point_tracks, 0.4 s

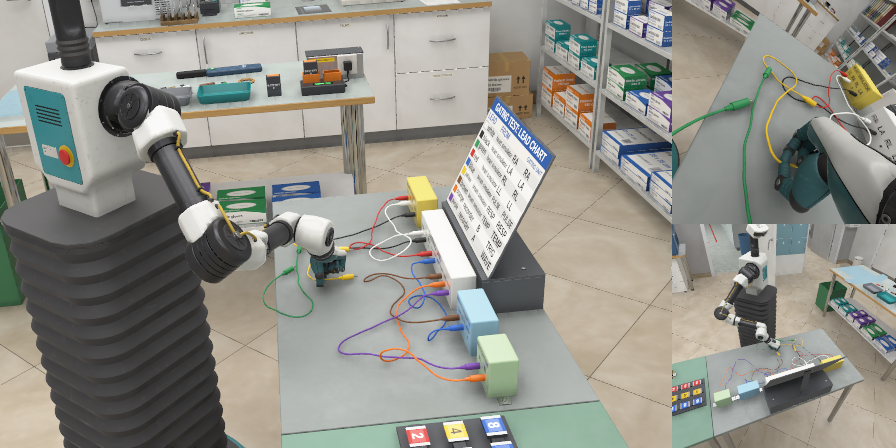R -32 147 1903, 2 89 45, 23 -44 87, 0, tips 17 40 106, 20 49 107, 7 45 63, -11 43 56, -22 42 51. Base. Camera 969, -6 -90 -44
0: (320.6, 239.9, 1.849)
1: (321.0, 285.3, 1.894)
2: (323.0, 281.2, 1.912)
3: (0.017, 0.040, 0.106)
4: (0.020, 0.049, 0.107)
5: (0.007, 0.045, 0.063)
6: (-0.011, 0.043, 0.056)
7: (-0.022, 0.042, 0.051)
base: (0.000, 0.000, 0.000)

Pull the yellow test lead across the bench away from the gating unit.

0: (320.6, 239.8, 1.849)
1: (319.3, 288.6, 1.881)
2: (324.5, 277.9, 1.926)
3: (0.015, 0.015, 0.110)
4: (0.015, 0.081, 0.110)
5: (0.007, 0.044, 0.074)
6: (-0.010, 0.040, 0.062)
7: (-0.021, 0.040, 0.059)
base: (0.000, 0.000, 0.001)
